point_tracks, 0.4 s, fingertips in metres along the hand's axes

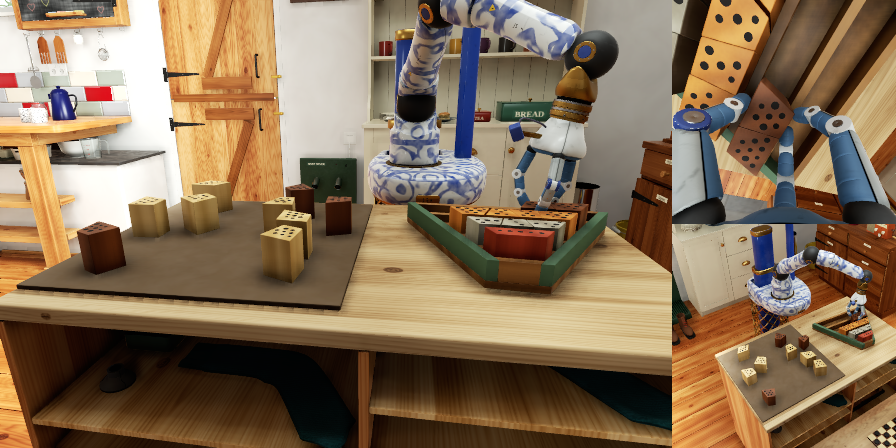R 359 -38 768, -19 92 34, 27 -28 92, 42, tips 0 -50 147, 15 12 147, -14 12 147. Base. Camera 285, -2 -95 -30
0: (559.6, 135.8, 0.727)
1: (537.8, 206.2, 0.740)
2: (532.4, 198.0, 0.797)
3 thumb: (0.000, -0.050, 0.147)
4 index: (0.015, 0.012, 0.147)
5 middle: (-0.014, 0.012, 0.147)
base: (0.000, 0.000, 0.000)

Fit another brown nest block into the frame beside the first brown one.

0: (559.6, 135.7, 0.727)
1: (538.8, 207.4, 0.731)
2: (531.7, 196.7, 0.805)
3 thumb: (0.000, -0.046, 0.147)
4 index: (0.031, 0.020, 0.147)
5 middle: (-0.030, 0.020, 0.147)
